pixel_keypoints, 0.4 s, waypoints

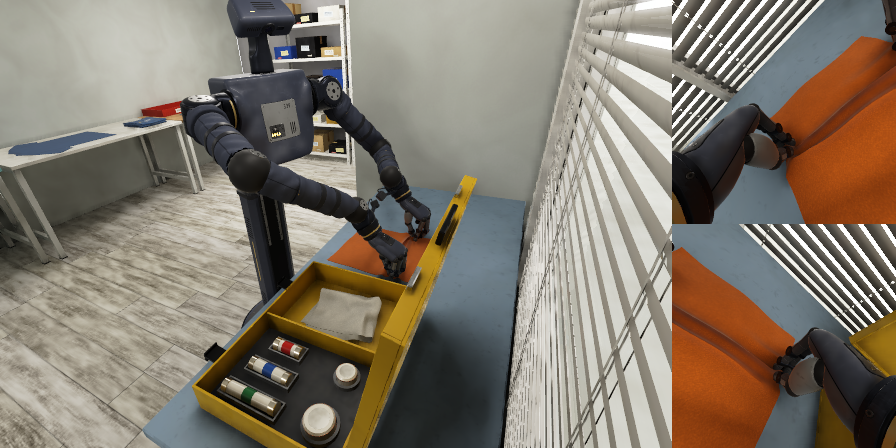R 168 141 978, 7 87 48, 90 15 -42, 0, tips 16 36 124, 23 48 125, 6 45 124, -10 41 58, -22 41 52. L 273 43 1142, 8 88 48, -81 -22 54, 0, tips 15 -38 124, 24 -48 125, 6 -48 124, -10 -41 57, -22 -41 51. Base. Camera 622, -7 -87 -48

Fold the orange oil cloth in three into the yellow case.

R555484466552539469558542468t503529487i496486494m498487492r499501499l500500499 L583440468579489470584491469t504469486i495515492m498513493r500498499l500499499 B500500500
